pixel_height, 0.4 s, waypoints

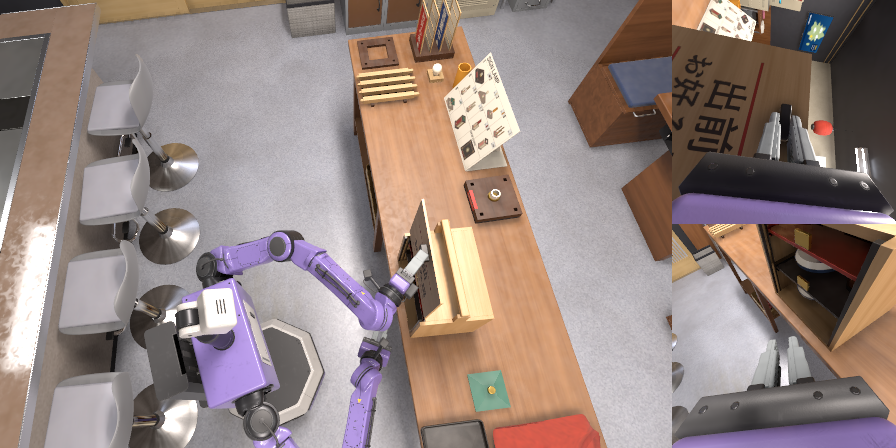R 97 1411 228, 28 60 75, 93 1 -36, 16. L 196 1087 378, 64 -3 77, 0 -100 -5, 16. Base. Camera 1602, -4 91 41, 100 4 0

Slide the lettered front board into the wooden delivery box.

R373354175505467499500 L420256516500500500485
